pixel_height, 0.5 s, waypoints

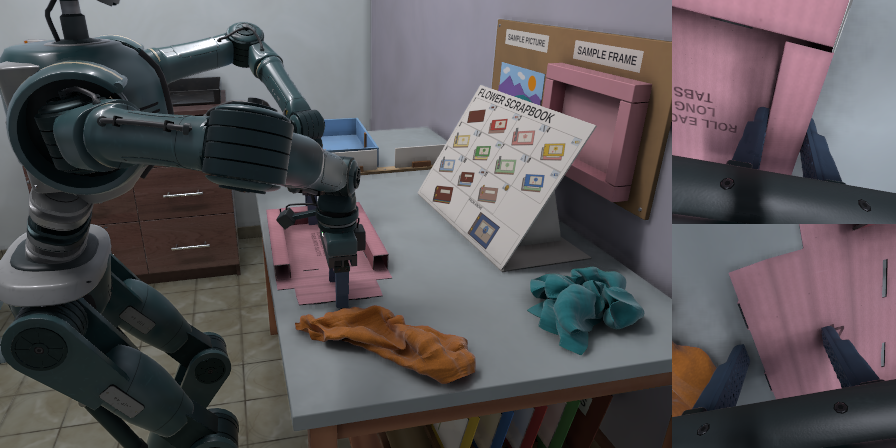R -6 489 823, -1 100 4, -15 -4 99, 71. L -65 489 1141, 1 100 1, -16 -1 99, 30. Base. Camera 503, -1 41 91, 100 2 0

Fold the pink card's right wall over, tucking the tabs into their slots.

R336278023501500501499 L311220001499500500496 B500500500
